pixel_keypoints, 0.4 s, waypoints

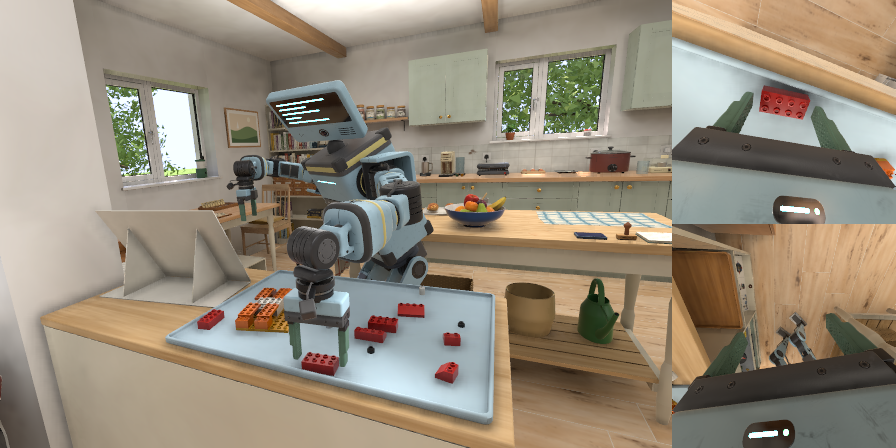R -386 -37 1547, 6 98 21, 16 -22 96, 110. L -30 245 652, 5 98 21, -95 -2 32, 82. Base. Camera 407, -5 -98 -21

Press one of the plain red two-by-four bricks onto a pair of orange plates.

R410446500 L479612503469697492497704515 B500500500
